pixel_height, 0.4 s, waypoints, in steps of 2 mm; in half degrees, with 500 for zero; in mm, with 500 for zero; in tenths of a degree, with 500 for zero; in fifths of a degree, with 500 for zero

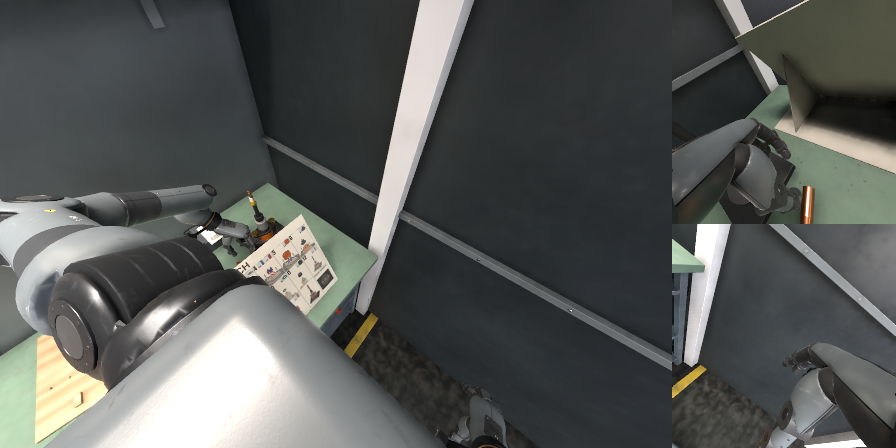R 305 710 -22, -1 100 1, 64 0 76, 96, tips 17 -13 122, 29 106 123, 6 107 125, -18 107 121. L -331 688 421, 1 97 -23, -96 -6 -28, 25, tips 17 -17 124, 26 -73 125, 6 -44 75, -13 -41 67. Base. Head 40 52. Camera 1594, 0 78 62, 100 0 0

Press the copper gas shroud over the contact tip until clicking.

R461412442501500499500t500500500i500500500m500500500r500500500 L240252447487468497498t500499500i500502500m500500500r500501500 B500500500
